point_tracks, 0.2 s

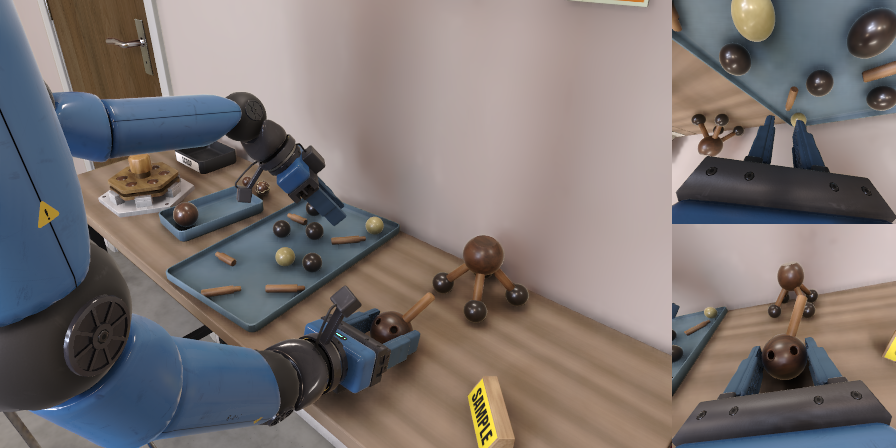R 73 145 737, 67 -12 73, 72 33 -61, 58. L -2 -23 936, 64 64 43, -9 -49 86, 27. Base. Camera 1327, -4 -86 -50
0: (328.9, 356.7, 0.649)
1: (367.2, 317.6, 0.761)
2: (412.6, 343.4, 0.713)
10: (286.4, 161.9, 0.884)
11: (332.6, 203.4, 0.956)
12: (335.1, 216.5, 0.915)
base: (0.000, 0.000, 0.000)

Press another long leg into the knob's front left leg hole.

0: (329.4, 357.6, 0.650)
1: (370.0, 320.3, 0.759)
2: (409.6, 343.0, 0.718)
10: (285.3, 163.5, 0.891)
11: (331.2, 204.1, 0.965)
12: (333.9, 217.2, 0.924)
